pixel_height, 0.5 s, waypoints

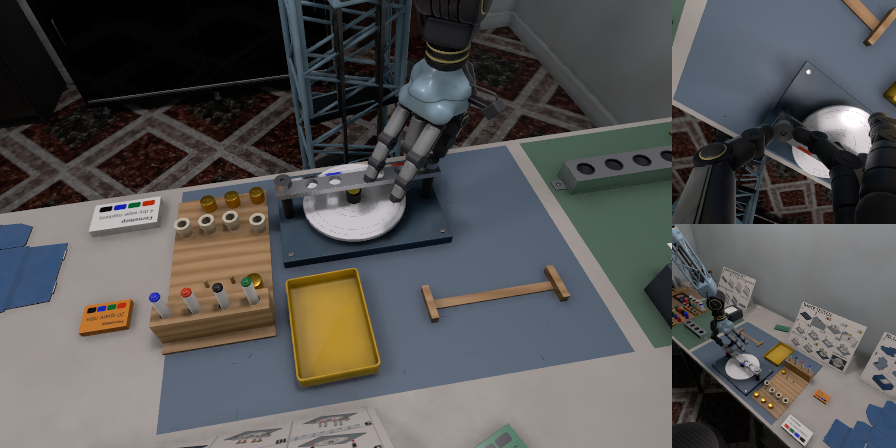R 136 505 570, -1 100 1, -76 0 -65, 23, tips 0 -25 175, 30 113 166, 0 21 177, -30 113 166. Base. Camera 620, -4 77 64, 100 6 0

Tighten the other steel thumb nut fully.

R430154115500491500483t500527488i500485509m500461480r500485510
